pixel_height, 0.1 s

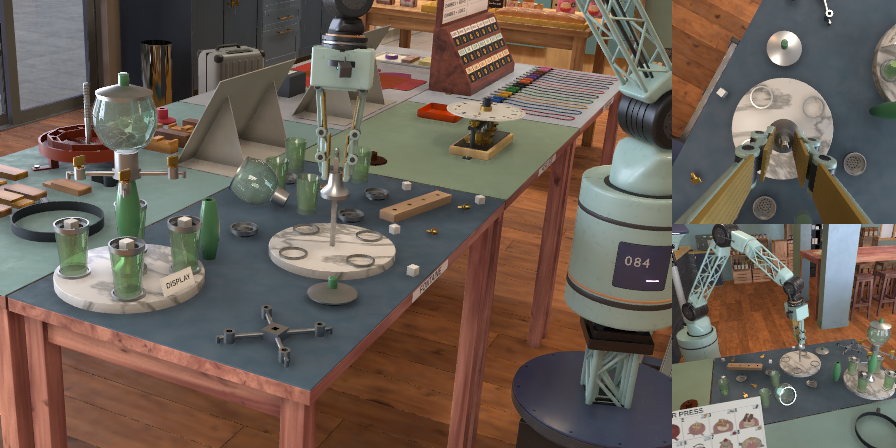R 28 552 1755, -2 99 -14, -99 0 11, 29. Camera 738, 2 36 93, 100 -5 0

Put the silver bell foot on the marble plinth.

R335184149500500500497
